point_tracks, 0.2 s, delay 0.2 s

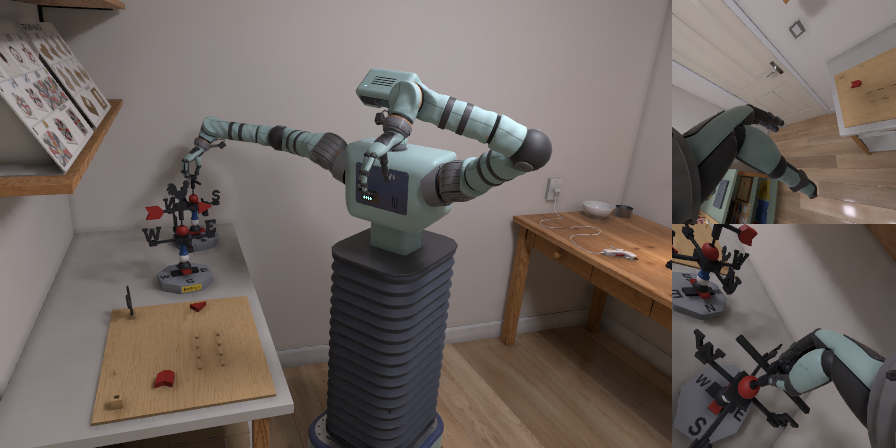R -548 -180 1986, -4 94 33, -74 19 -64, 8, tips 13 28 104, 17 49 105, 3 48 105. L 87 -91 1154, -4 94 35, 63 -25 74, 81, tips 13 10 103, 18 -89 104, 3 -90 105. Base. Camera 807, 4 -94 -34
0: (189.9, 144.7, 1.947)
1: (194.8, 175.5, 1.995)
2: (188.1, 176.4, 1.977)
3: (0.013, 0.028, 0.104)
4: (0.017, 0.049, 0.105)
5: (0.003, 0.048, 0.105)
10: (377.6, 127.5, 1.112)
11: (386.6, 177.6, 1.191)
12: (360.7, 186.2, 1.117)
13: (0.013, 0.010, 0.103)
14: (0.018, -0.089, 0.104)
15: (0.003, -0.090, 0.105)
base: (0.000, 0.000, 0.000)

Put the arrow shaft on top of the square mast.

0: (189.9, 146.1, 1.949)
1: (194.1, 176.9, 1.995)
2: (189.4, 177.7, 1.982)
3: (0.017, 0.057, 0.090)
4: (0.017, 0.031, 0.097)
5: (0.004, 0.038, 0.100)
10: (377.8, 127.6, 1.112)
11: (386.8, 177.6, 1.191)
12: (360.9, 186.2, 1.116)
